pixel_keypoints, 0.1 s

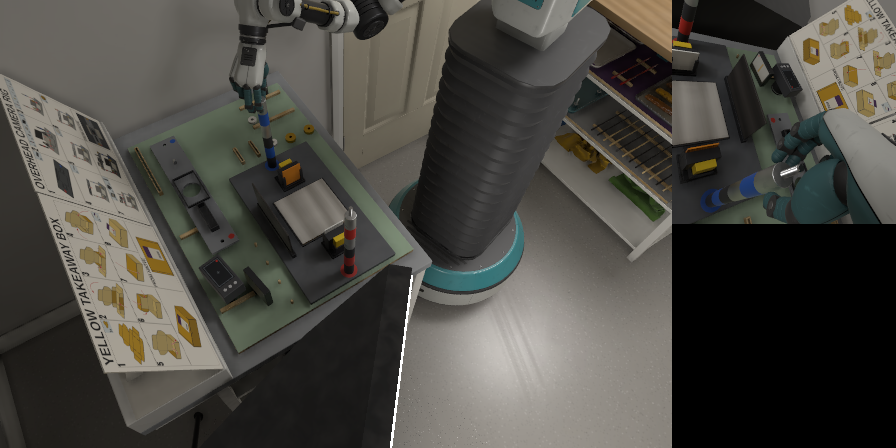R -182 -295 1216, 0 52 86, -20 84 -50, 28, tips 14 25 124, 24 68 125, 6 68 125, -10 40 63, -22 40 55. Base. Camera 1948, -1 -53 -85

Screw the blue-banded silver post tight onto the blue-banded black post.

R416256500422308497425324501t501506500i500495500m500496500r500500503l500499505 B500500500
